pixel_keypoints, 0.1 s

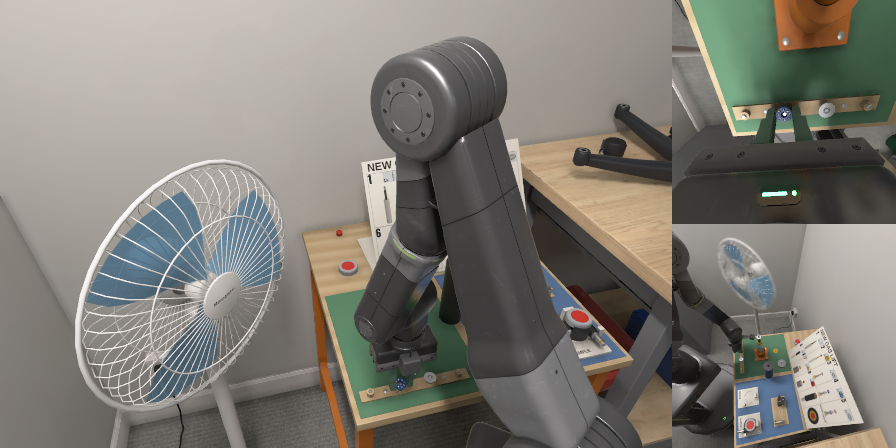R 122 298 848, 3 81 58, 97 -16 16, 23. Base. Camera 765, -3 -81 -58

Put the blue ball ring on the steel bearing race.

R566664493558730496568725491 B500500500
